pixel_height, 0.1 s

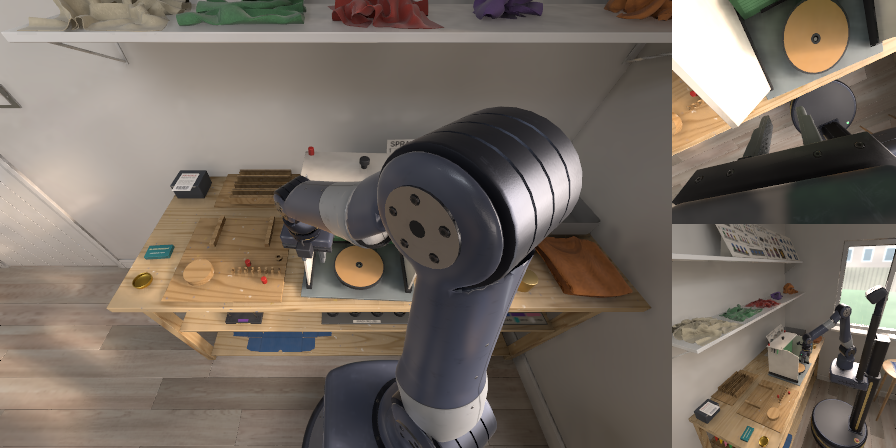R -56 547 371, 6 99 12, 99 -4 -15, 37. Base. Head 0 49. Camera 786, 0 75 66, 100 0 0

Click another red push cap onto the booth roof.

R297265215498495501500 B500500500
